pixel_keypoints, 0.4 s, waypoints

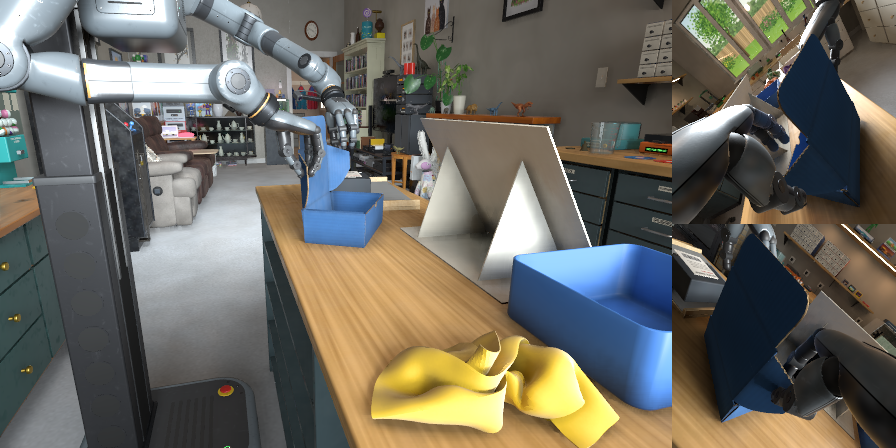R -64 -113 872, 19 91 36, 87 -33 37, 0, tips 17 37 123, 24 52 124, 6 49 124, -13 47 120. L 14 -205 1090, 11 99 7, -36 -3 93, 62, tips 17 -8 124, 27 -86 125, 6 -86 124, -13 -40 67. Base. Camera 1096, -1 -96 -27

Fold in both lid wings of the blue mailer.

R455330500t501521492i499486493m500492495r500499499 L499327506499399503509394510t500500500i500499500m500500500r500500499
